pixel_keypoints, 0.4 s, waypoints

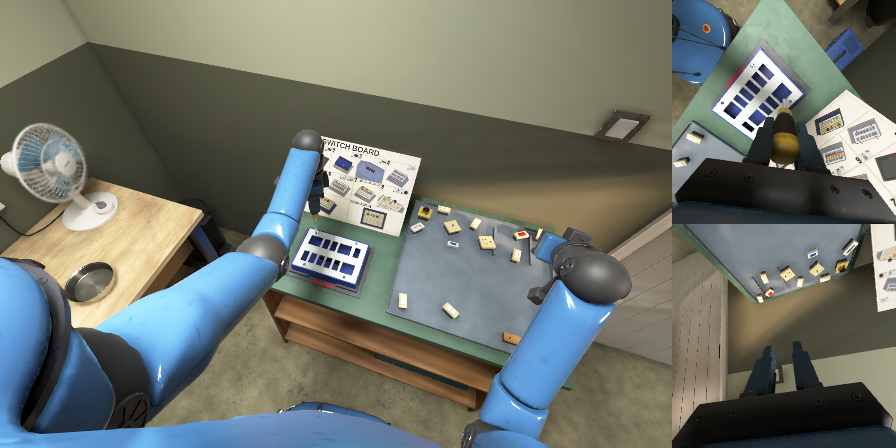R 459 38 638, 38 -18 91, -87 -39 29, 26. L -67 -61 919, 0 59 81, -25 -78 57, 30. Base. Camera 945, 0 -60 -80

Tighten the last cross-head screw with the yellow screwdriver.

R732549500 L470436483471476471476480496 B499500500
